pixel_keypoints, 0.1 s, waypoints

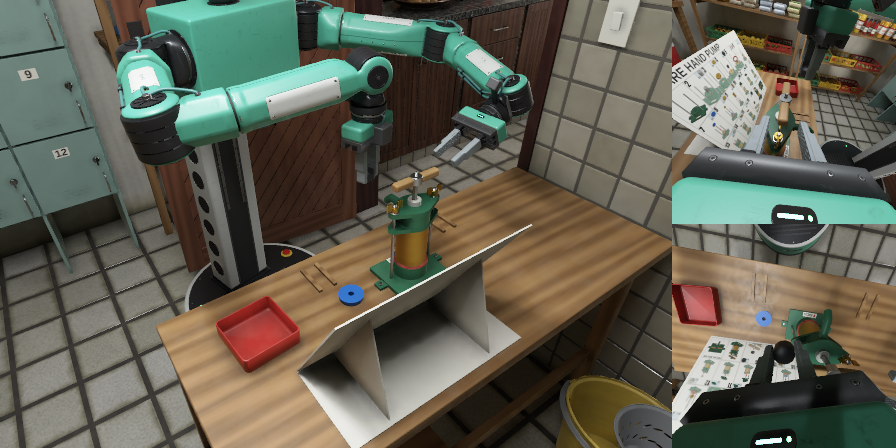R 64 -104 958, 3 81 58, 60 -48 63, 29. L 240 -147 1007, -74 66 -15, -56 -47 68, 42. Base. Camera 768, -3 -81 -59

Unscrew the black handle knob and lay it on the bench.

R505386532498467538513457524 L627306417586378464608394462 B500500500
